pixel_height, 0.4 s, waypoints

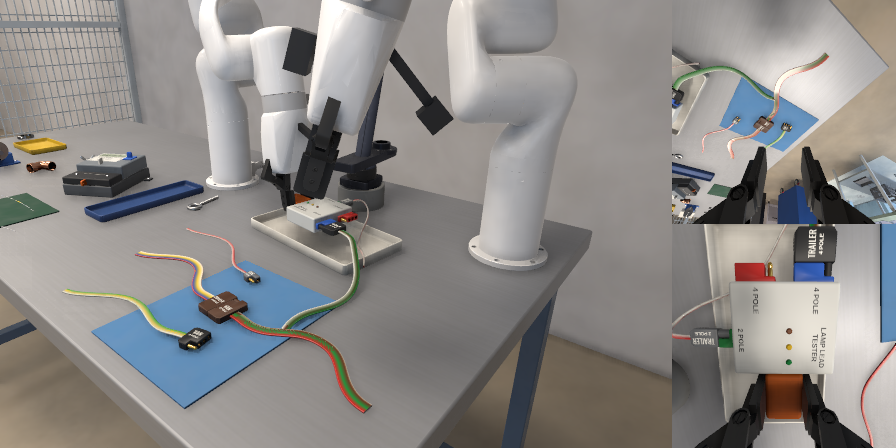R -68 283 799, 12 98 -13, -74 0 -67, 33. L -18 131 459, -28 96 2, -9 0 -100, 36. Camera 356, 0 39 92, 100 0 0

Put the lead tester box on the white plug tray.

R296204055499498498467 L317165225
